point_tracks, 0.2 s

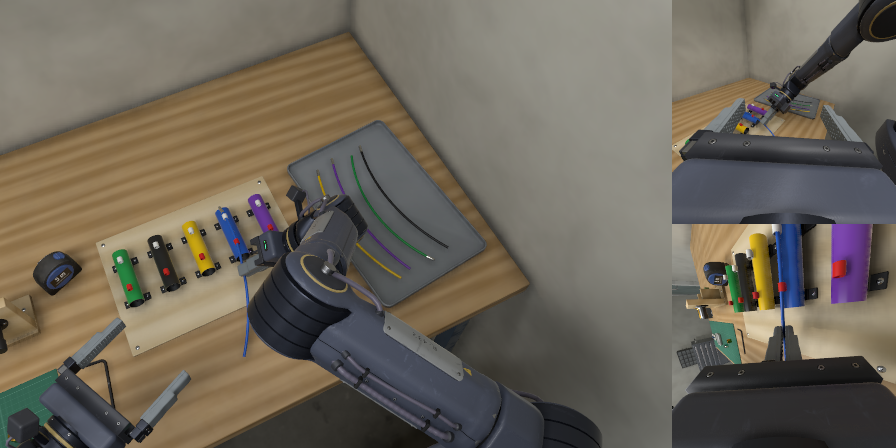R -160 82 1035, -75 38 54, 62 10 78, 4. L -245 169 746, 59 -67 45, 81 50 -30, 110. Camera 989, 0 -49 -87
0: (293.7, 244.2, 0.970)
1: (241.4, 268.0, 1.025)
2: (251.2, 268.6, 1.044)
10: (73.0, 430.0, 0.692)
11: (182.7, 382.6, 0.727)
12: (111.9, 325.3, 0.766)

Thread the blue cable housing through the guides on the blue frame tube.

0: (291.9, 236.2, 0.976)
1: (240.9, 262.4, 1.031)
2: (249.0, 262.8, 1.047)
10: (72.9, 430.6, 0.691)
11: (182.7, 383.1, 0.726)
12: (111.7, 325.8, 0.766)
